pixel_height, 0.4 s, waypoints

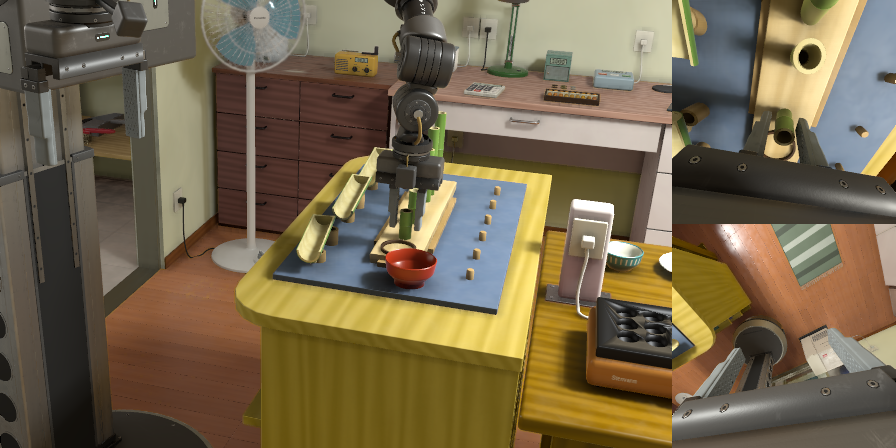R -241 262 850, 0 100 0, -53 0 -85, 110. L 144 569 1412, -1 100 1, 96 1 -27, 33. Base. Camera 629, 1 38 93, 100 -3 0

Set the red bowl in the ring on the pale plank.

R092138367 L407190120 B500500500
